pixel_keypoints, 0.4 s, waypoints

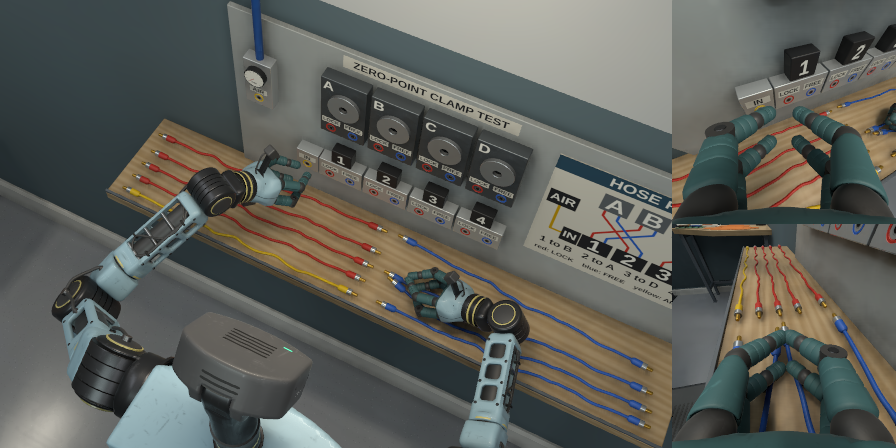R 158 124 1730, -73 -27 62, 61 -68 42, 0, tips 19 -3 131, 19 6 132, -19 10 128, -19 -6 127. L -79 -92 1697, 65 -16 74, 62 67 -40, 16, tips 19 16 131, 19 -16 131, -19 -16 131, -19 17 131. Base. Camera 1559, 2 -53 -85

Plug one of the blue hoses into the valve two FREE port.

R624622506572600506578589506t500531476i500454457m500462471r500532476 L416440501466440501454419502t500500501i500499501m500499501r500500500 B500500500
